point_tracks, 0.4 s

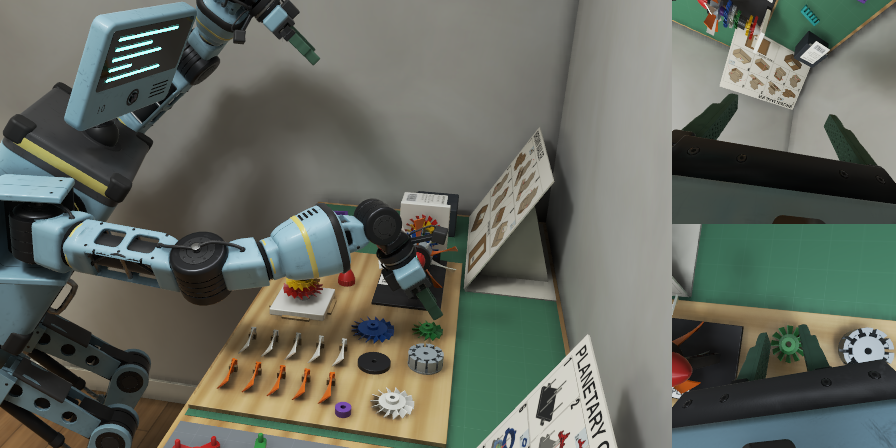R 180 153 1266, 52 76 40, 11 40 -91, 37. L -54 -367 1456, 69 63 35, -11 -39 91, 110. Base. Camera 1503, 2 -92 -39
0: (400.4, 257.7, 1.218)
1: (427.5, 297.2, 1.292)
2: (434.9, 312.8, 1.241)
10: (269.2, 10.9, 1.413)
11: (307.5, 47.6, 1.515)
12: (312.1, 57.4, 1.397)
base: (0.000, 0.000, 0.000)

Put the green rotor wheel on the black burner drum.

0: (398.2, 271.1, 1.229)
1: (425.0, 310.4, 1.301)
2: (431.9, 325.4, 1.252)
10: (269.2, 11.0, 1.413)
11: (307.5, 47.6, 1.515)
12: (312.1, 57.4, 1.396)
